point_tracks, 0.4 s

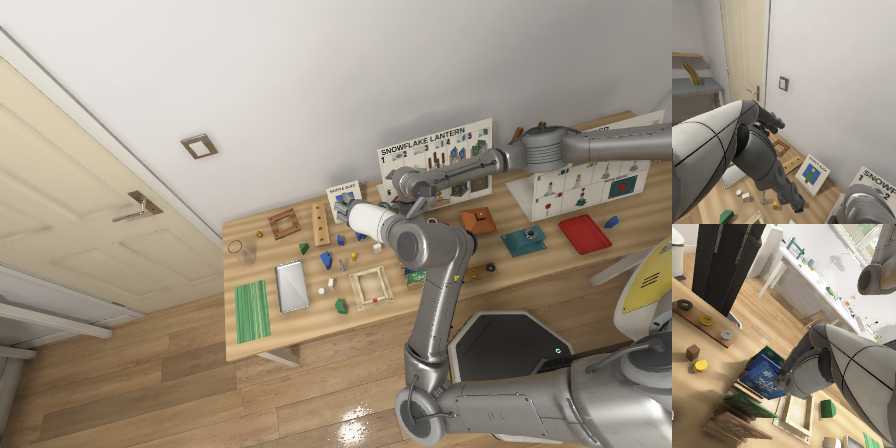R 254 70 978, 6 51 86, 21 83 -51, 0, tips 18 44 134, 18 57 135, 7 49 68, -11 46 60. L 80 -48 709, 18 -24 95, 98 17 -14, 104, tips 9 10 133, 25 -112 135, 6 -113 135, -11 -113 131. Base. Camera 1853, -15 -49 -86
0: (420.2, 226.0, 0.876)
1: (412.3, 241.9, 0.984)
2: (414.5, 247.3, 0.973)
3: (0.018, 0.044, 0.134)
4: (0.018, 0.057, 0.135)
5: (0.007, 0.049, 0.068)
6: (-0.011, 0.046, 0.060)
10: (364.5, 213.6, 0.595)
11: (395.3, 207.0, 0.701)
12: (343.1, 198.4, 0.718)
13: (0.009, 0.010, 0.133)
14: (0.025, -0.112, 0.135)
15: (0.006, -0.113, 0.135)
16: (-0.011, -0.113, 0.131)
base: (0.000, 0.000, 0.000)

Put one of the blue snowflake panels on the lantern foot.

0: (422.0, 214.6, 0.822)
1: (413.7, 232.9, 0.930)
2: (416.0, 238.4, 0.919)
3: (0.020, 0.073, 0.120)
4: (0.023, 0.030, 0.120)
6: (-0.011, 0.045, 0.061)
10: (364.5, 213.7, 0.595)
11: (395.3, 207.0, 0.700)
12: (343.1, 198.5, 0.718)
